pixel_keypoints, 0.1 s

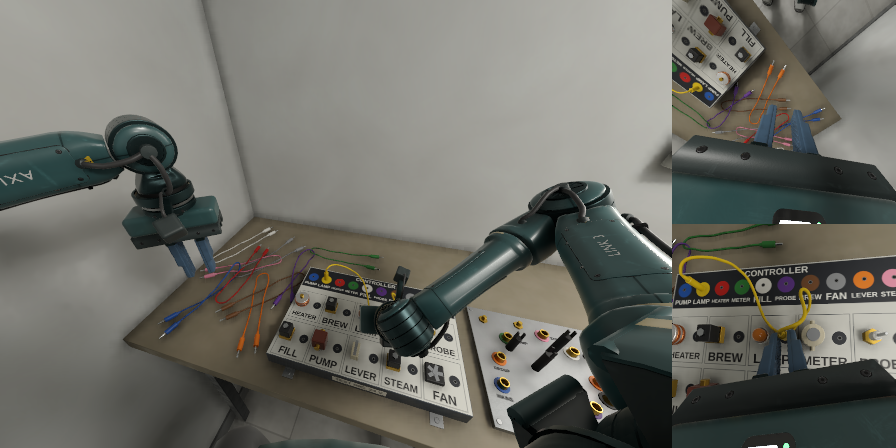R 104 214 520, 2 32 95, 100 4 -4, 11. L -238 74 392, 0 82 57, -94 19 -29, 22. Base. Head -20 34. Camera 540, 0 -83 -56

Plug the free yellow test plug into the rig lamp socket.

R554644503539637501548637502 L336473500 B500500500 E500500
